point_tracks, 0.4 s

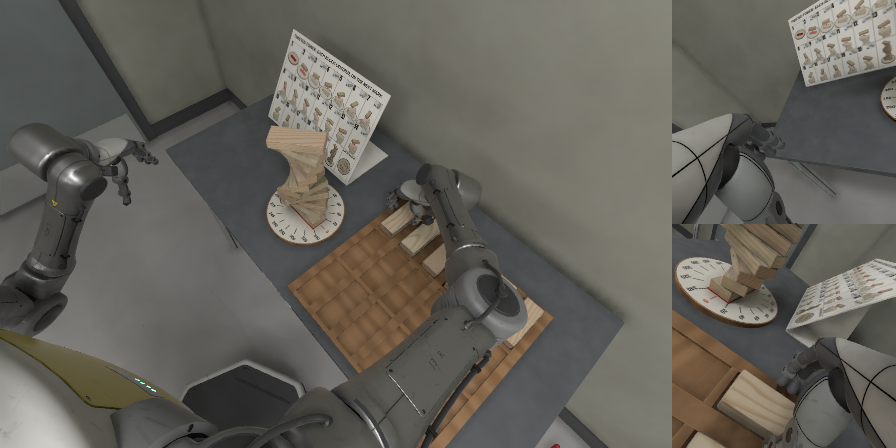R 193 -30 978, -1 52 85, -64 -66 39, 59, tips 12 13 134, 26 89 136, 7 87 136, -11 44 71. L -462 -105 805, -1 52 85, -11 85 -52, 104, tips 9 10 133, 25 -112 135, 6 -113 135, -11 -113 131. Base. Camera 1587, 1 -52 -86
0: (410.5, 186.9, 0.875)
1: (412.5, 221.4, 0.962)
2: (392.6, 203.7, 0.993)
3: (0.012, 0.013, 0.134)
4: (0.026, 0.089, 0.136)
5: (0.007, 0.087, 0.136)
6: (-0.011, 0.044, 0.071)
10: (111.1, 141.5, 0.702)
11: (128.0, 199.7, 0.773)
12: (149.7, 158.8, 0.837)
13: (0.009, 0.010, 0.133)
14: (0.025, -0.112, 0.135)
15: (0.006, -0.113, 0.135)
16: (-0.011, -0.113, 0.131)
base: (0.000, 0.000, 0.000)

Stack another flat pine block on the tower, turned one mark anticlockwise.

0: (409.3, 190.8, 0.890)
1: (408.0, 221.4, 0.982)
2: (394.9, 209.7, 1.003)
3: (0.013, 0.018, 0.133)
4: (0.026, 0.080, 0.136)
5: (0.007, 0.080, 0.136)
10: (111.0, 141.5, 0.703)
11: (128.0, 199.7, 0.773)
12: (149.6, 158.8, 0.837)
